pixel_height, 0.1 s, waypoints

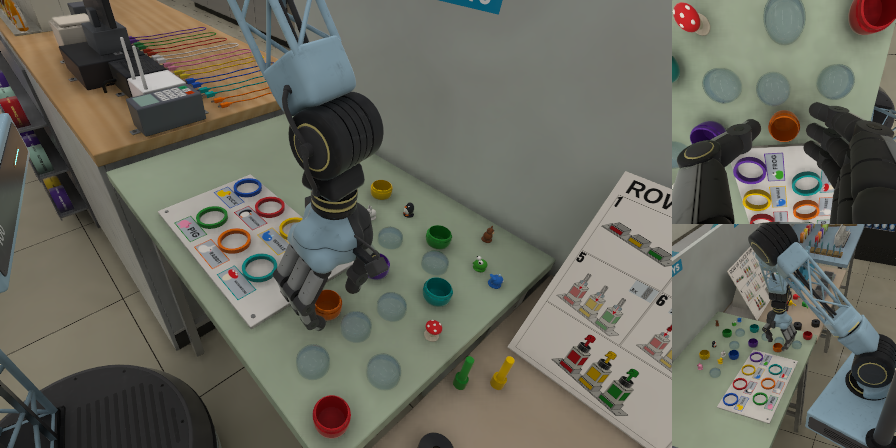R 3 496 408, -1 100 -1, -83 -1 -56, 62, tips 0 -44 176, 30 41 178, 0 41 178, -30 41 178. Base. Camera 548, 2 65 76, 100 -2 0

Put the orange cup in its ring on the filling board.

R330301032500500500499t500500500i500500500m500500500r500500500 B499500500
